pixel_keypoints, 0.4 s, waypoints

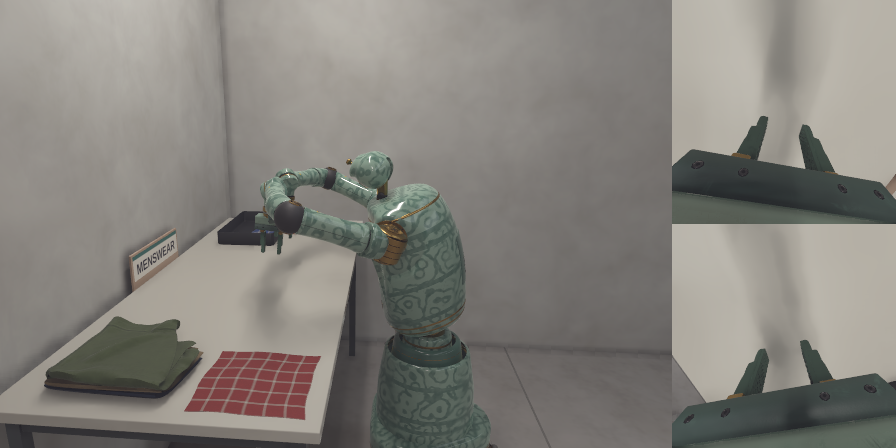R -202 39 1907, -9 96 26, -99 -12 10, 45. L -223 88 1710, -8 96 26, -99 -11 11, 45. Base. Camera 1436, 0 -97 -25

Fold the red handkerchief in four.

R449468500 L436487500 B480616503
